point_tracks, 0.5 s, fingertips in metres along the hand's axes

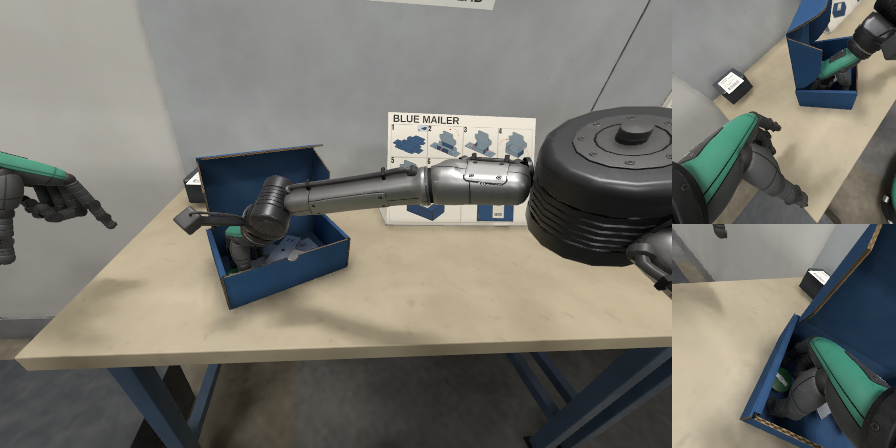R -190 95 505, -22 87 44, -51 -49 71, 38, tips 15 10 124, 15 83 125, 7 44 74, -10 41 66, -21 39 60. L -391 18 376, 14 93 33, -37 36 -86, 72, tips 15 12 123, 15 -106 124, 7 -43 75, -10 -40 66, -22 -39 60. Base. Camera 378, 5 -84 -53
0: (240.1, 217.5, 0.452)
1: (240.4, 281.9, 0.485)
2: (233.2, 263.3, 0.526)
3 thumb: (0.015, 0.010, 0.124)
4 index: (0.015, 0.083, 0.125)
5 middle: (0.007, 0.044, 0.074)
6 ring: (-0.010, 0.041, 0.066)
7 little: (-0.021, 0.039, 0.060)
10: (18.7, 150.0, 0.337)
11: (18.8, 249.7, 0.337)
12: (99.9, 224.0, 0.416)
13 thumb: (0.015, 0.012, 0.123)
14 index: (0.015, -0.106, 0.124)
15 middle: (0.007, -0.043, 0.075)
16 ring: (-0.010, -0.040, 0.066)
17 little: (-0.022, -0.039, 0.060)
base: (0.000, 0.000, 0.000)

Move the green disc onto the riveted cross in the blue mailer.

0: (240.0, 218.0, 0.452)
1: (239.6, 280.5, 0.488)
2: (233.6, 265.2, 0.522)
3 thumb: (0.015, 0.017, 0.124)
4 index: (0.015, 0.074, 0.125)
10: (19.4, 150.1, 0.337)
11: (19.3, 249.6, 0.337)
12: (100.2, 224.1, 0.416)
13 thumb: (0.015, 0.013, 0.123)
14 index: (0.015, -0.105, 0.123)
17 little: (-0.021, -0.039, 0.060)
